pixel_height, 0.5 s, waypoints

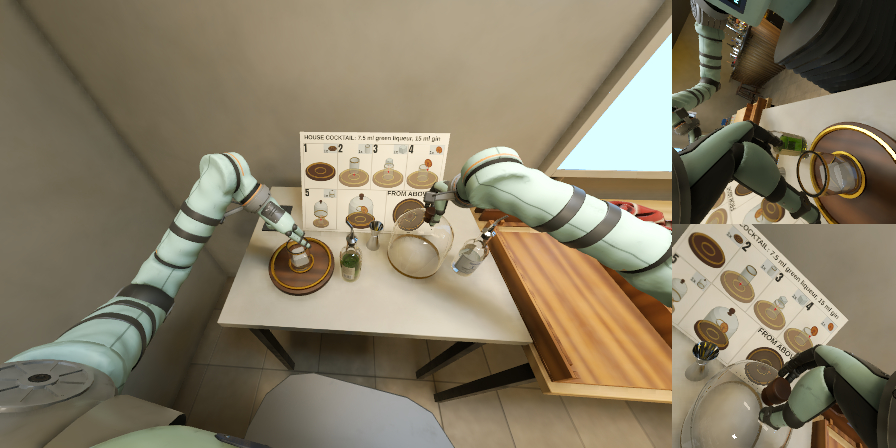R 219 384 375, -8 100 1, 14 0 99, 44, tips 13 11 105, 18 67 105, 3 68 105. L -113 423 339, 17 95 26, -84 0 55, 58, tips 12 10 104, 13 -86 105, 5 -37 65. Base. Head 13 43. Camera 565, -1 74 67, 100 2 0

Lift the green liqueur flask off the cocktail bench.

R432209192500500500500t500499500i500500500m500500500 L291234149494496500499t500499501i500498500m500501498 B500500500 E500500
